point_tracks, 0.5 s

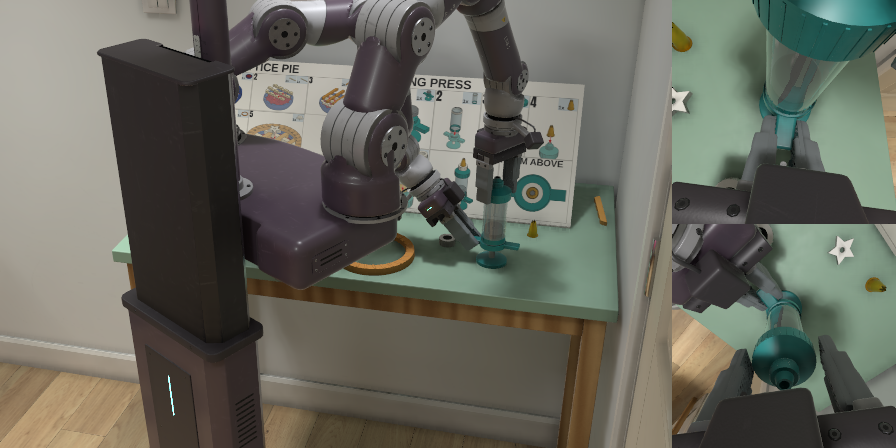R 304 -63 1651, 1 89 46, 76 -31 57, 64. L 266 30 1717, 64 76 12, -37 45 -81, 17. Base. Camera 1679, -2 -88 -47
0: (500.6, 130.1, 1.595)
1: (481.1, 196.0, 1.627)
2: (510.1, 183.5, 1.675)
10: (431.9, 191.9, 1.703)
11: (467.9, 242.8, 1.702)
12: (472.6, 234.1, 1.732)
base: (0.000, 0.000, 0.000)

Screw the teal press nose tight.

0: (500.3, 129.9, 1.596)
1: (495.3, 198.2, 1.617)
2: (496.1, 181.2, 1.685)
10: (432.0, 191.9, 1.703)
11: (469.0, 240.8, 1.709)
12: (471.6, 236.1, 1.725)
